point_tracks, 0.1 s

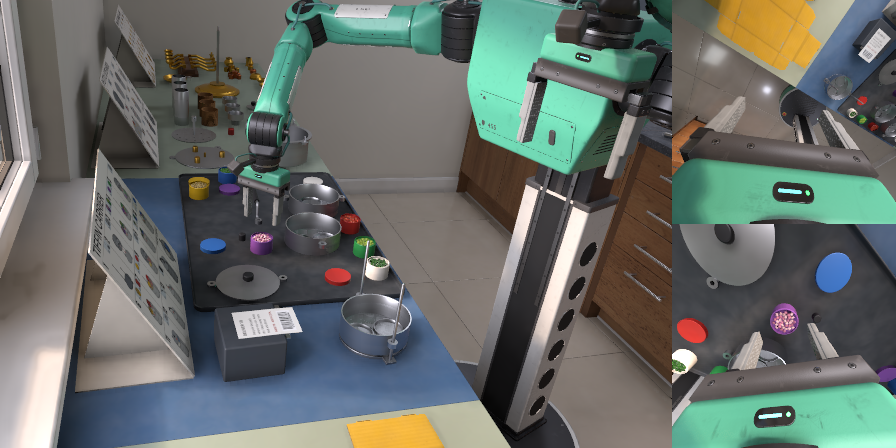R -172 -21 1416, -10 89 45, -88 -29 37, 67. L 270 -88 708, -11 88 46, -59 -43 68, 110. Base. Camera 1504, 10 -88 -46
0: (263.6, 166.4, 1.361)
1: (277.2, 219.5, 1.400)
2: (245.7, 208.9, 1.432)
10: (598.8, 42.7, 0.653)
11: (522.4, 129.7, 0.752)
12: (618.2, 168.1, 0.663)
base: (0.000, 0.000, 0.000)

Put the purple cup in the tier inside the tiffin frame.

0: (262.3, 174.2, 1.375)
1: (275.1, 226.9, 1.412)
2: (244.7, 215.5, 1.447)
10: (599.3, 43.1, 0.652)
11: (522.6, 130.0, 0.752)
12: (618.5, 168.5, 0.663)
